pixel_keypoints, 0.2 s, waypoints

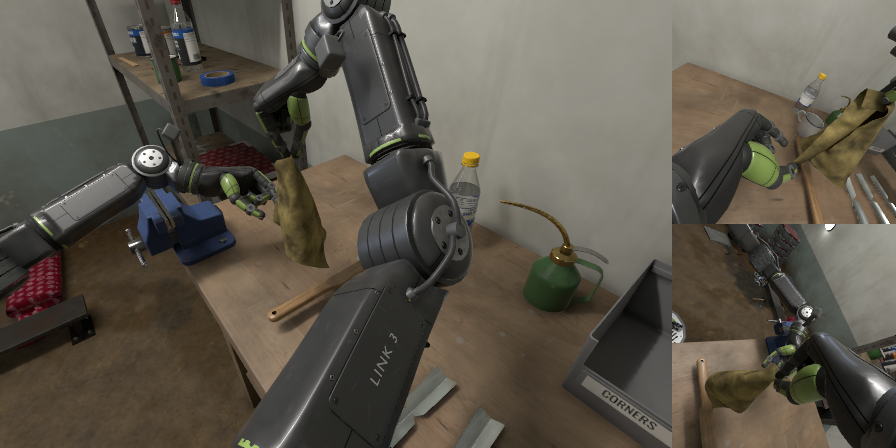R -74 -114 545, 4 73 68, -99 -4 11, 0, tips 14 38 124, 18 50 125, 6 45 63, -10 43 56, -22 42 51. L -130 -31 671, 71 68 -19, -62 48 -62, 15, tips 15 -26 124, 15 -68 125, 6 -43 74, -10 -40 67, -22 -39 60. Camera 529, -4 -80 -60

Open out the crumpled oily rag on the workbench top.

R440271500t503521491i502481491m500500500r500500500l500500500 L393418494428484497440474492t500500500i499500500m500500499r500500500l500500500
